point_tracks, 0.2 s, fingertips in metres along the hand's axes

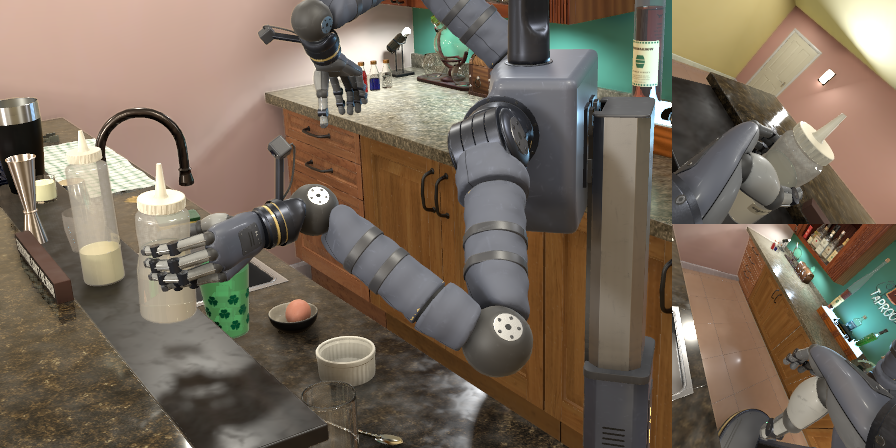R -3 -212 1807, 7 94 33, 38 -34 86, 93, tips 15 -7 124, 21 101 125, 4 101 125, -12 102 122, -28 101 104. L -234 28 1238, -98 13 14, 8 -35 93, 54, tips 14 -9 124, 20 -77 125, 4 -79 126, -13 -84 122, -27 -90 109. Camera 1748, -7 -94 -33
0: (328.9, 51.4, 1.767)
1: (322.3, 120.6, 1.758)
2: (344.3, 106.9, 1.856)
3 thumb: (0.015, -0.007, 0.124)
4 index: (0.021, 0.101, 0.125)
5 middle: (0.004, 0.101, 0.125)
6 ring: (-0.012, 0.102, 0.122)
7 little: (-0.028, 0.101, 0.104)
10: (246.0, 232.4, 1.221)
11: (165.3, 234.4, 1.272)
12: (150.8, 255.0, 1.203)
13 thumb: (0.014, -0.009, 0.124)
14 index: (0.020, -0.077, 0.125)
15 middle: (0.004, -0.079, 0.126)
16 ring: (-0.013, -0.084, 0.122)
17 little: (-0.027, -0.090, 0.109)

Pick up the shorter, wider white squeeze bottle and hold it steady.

0: (327.8, 52.2, 1.764)
1: (320.1, 121.5, 1.756)
2: (344.5, 107.7, 1.851)
6 ring: (-0.013, 0.102, 0.122)
10: (263.3, 231.6, 1.216)
11: (188.4, 230.5, 1.278)
12: (170.8, 246.5, 1.224)
13 thumb: (0.017, -0.036, 0.120)
14 index: (0.020, -0.062, 0.122)
15 middle: (0.005, -0.069, 0.123)
16 ring: (-0.013, -0.081, 0.122)
